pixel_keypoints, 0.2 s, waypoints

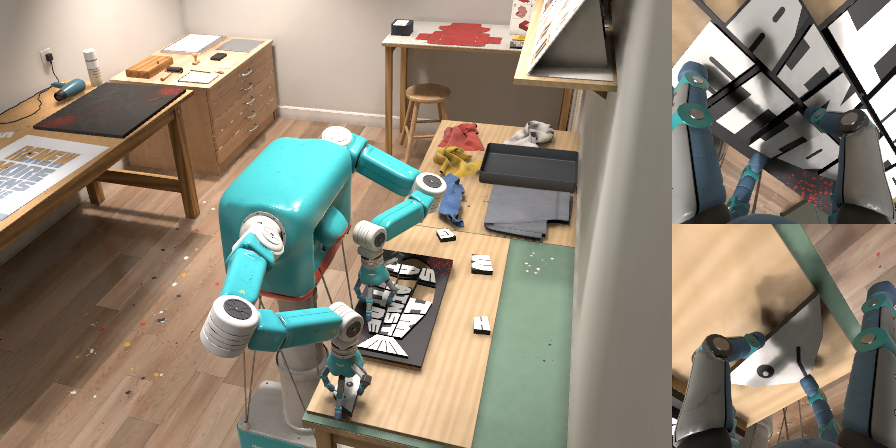R 24 396 1553, 4 84 54, -98 -9 20, 53, tips 0 -33 123, 91 0 113, 0 33 123, -87 0 115. L 113 212 1812, 11 85 51, 95 5 -30, 56, tips 0 35 123, 87 0 116, 0 -35 123, -87 0 116. Base. Camera 1212, -4 -84 -54

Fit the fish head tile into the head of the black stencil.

R507677490521735492497730490t500505498i499500500m500494498r501500501 L535559500553613499525610501t500502500i500500500m500498500r500500500 B500500500
